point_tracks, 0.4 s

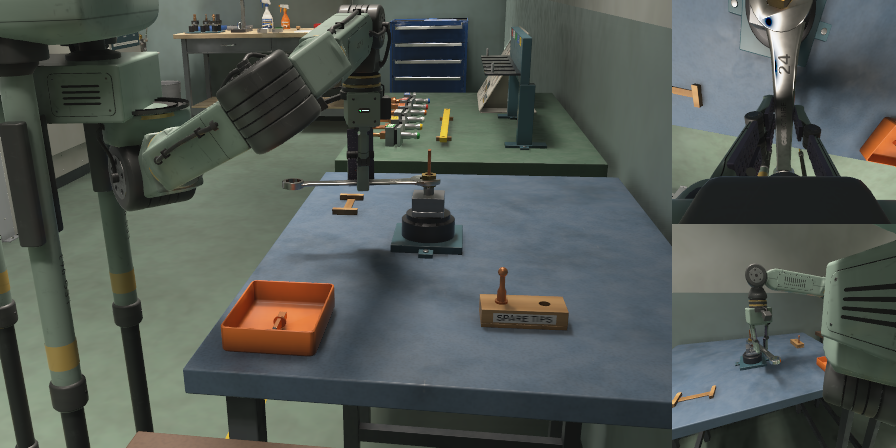R 44 -78 1205, 2 95 32, 7 32 -95, 23. Base. Camera 1292, -2 -95 -32
0: (360.5, 105.5, 1.167)
1: (359.7, 173.5, 1.225)
2: (362.4, 180.0, 1.185)
base: (0.000, 0.000, 0.000)

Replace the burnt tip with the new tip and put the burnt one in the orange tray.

0: (359.9, 105.3, 1.173)
1: (360.3, 174.6, 1.221)
2: (360.9, 177.6, 1.202)
